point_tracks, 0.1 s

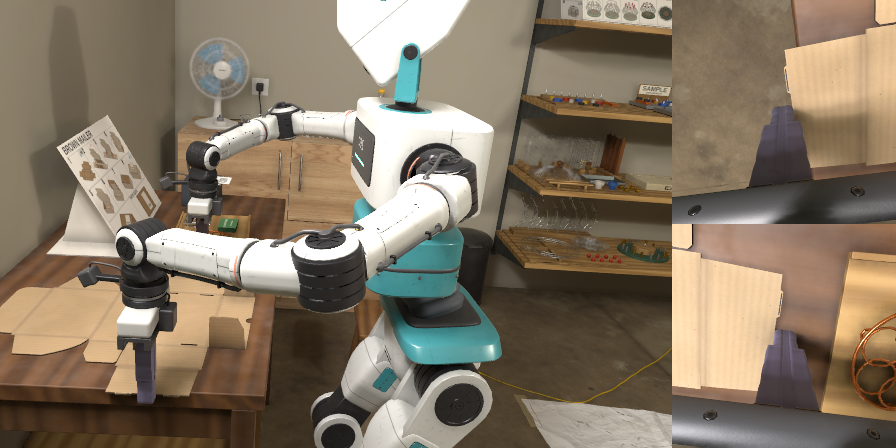R -324 88 1446, -9 94 34, -4 -34 94, 0. L -300 269 946, -9 94 33, -5 -34 94, 0. Base. Camera 604, 9 -94 -33
0: (201.6, 212.5, 1.405)
1: (200.4, 260.9, 1.436)
2: (201.7, 257.6, 1.455)
10: (144.3, 325.9, 0.906)
11: (147.1, 389.0, 0.955)
12: (143.9, 396.6, 0.937)
base: (0.000, 0.000, 0.000)

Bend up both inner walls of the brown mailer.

0: (201.2, 212.4, 1.399)
1: (199.8, 261.1, 1.430)
2: (201.2, 257.9, 1.449)
10: (144.0, 322.8, 0.906)
11: (146.9, 385.9, 0.956)
12: (143.7, 393.5, 0.937)
base: (0.000, 0.000, 0.001)
